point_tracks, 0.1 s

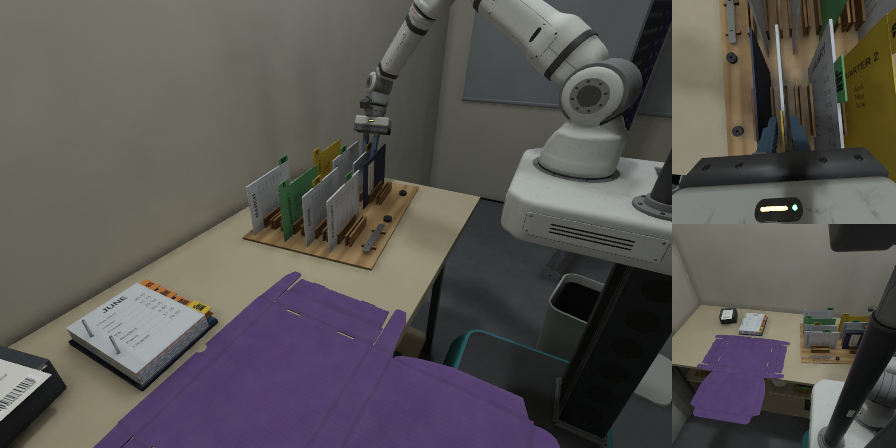R 104 -221 1149, -15 98 13, -91 -18 36, 17. Base. Camera 535, -3 -86 -51
0: (373.2, 116.9, 1.133)
1: (372.7, 155.4, 1.142)
2: (361.8, 154.1, 1.156)
base: (0.000, 0.000, 0.000)

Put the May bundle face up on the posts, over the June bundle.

0: (373.2, 119.2, 1.136)
1: (372.7, 157.6, 1.146)
2: (361.8, 156.2, 1.159)
